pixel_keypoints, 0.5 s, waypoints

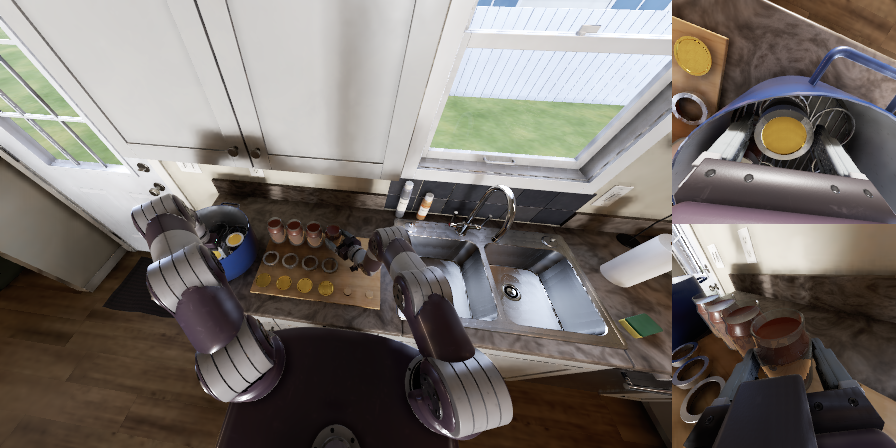R -3 58 994, -59 -44 68, 79 -48 38, 74. L -477 127 886, 0 62 78, -100 2 -2, 81. Base. Camera 899, 0 -62 -78

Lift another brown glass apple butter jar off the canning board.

R516538495491524499506510494 L362514472363542475390541475 B500500500
